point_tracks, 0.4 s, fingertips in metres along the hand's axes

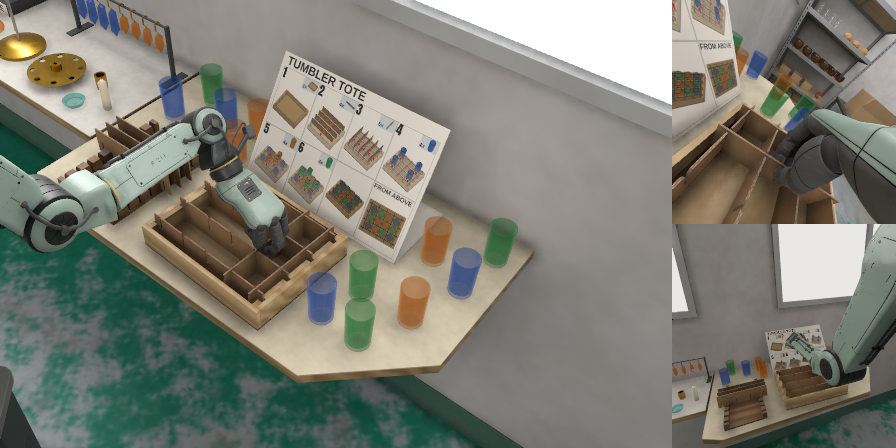R -135 35 1477, 3 72 69, 74 46 -50, 4, tips 19 45 149, 31 67 150, 8 68 150, -13 51 68. Base. Camera 1160, 3 -70 -72
0: (261.2, 195.7, 1.393)
1: (262.8, 238.0, 1.482)
2: (271.0, 243.5, 1.471)
3 thumb: (0.019, 0.045, 0.149)
4 index: (0.031, 0.067, 0.150)
5 middle: (0.008, 0.068, 0.150)
6 ring: (-0.013, 0.051, 0.068)
base: (0.000, 0.000, 0.000)

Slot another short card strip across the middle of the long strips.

0: (261.0, 193.7, 1.391)
1: (261.0, 235.1, 1.482)
2: (272.5, 242.8, 1.466)
3 thumb: (0.019, 0.040, 0.149)
4 index: (0.031, 0.071, 0.150)
5 middle: (0.008, 0.072, 0.150)
6 ring: (-0.013, 0.049, 0.078)
